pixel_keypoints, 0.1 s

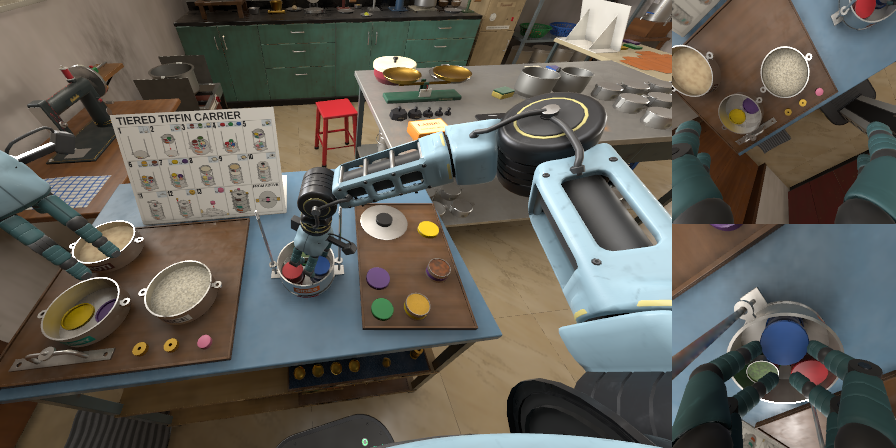R -58 83 611, -13 61 78, -44 67 -60, 43, tips 19 -29 131, 19 31 131, -19 13 127, -19 -14 127. L -380 24 363, 0 67 75, 88 35 -31, 112, tips 19 86 119, 19 -87 118, -19 -85 119, -19 86 119. Base. Head -15 48. Camera 580, 0 -67 -75

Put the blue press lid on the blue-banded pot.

R478510511480543503470566517t500511498i500483496m500499500r500501500 L145419499t500501499i500500500m500499499r500501499 B500500500
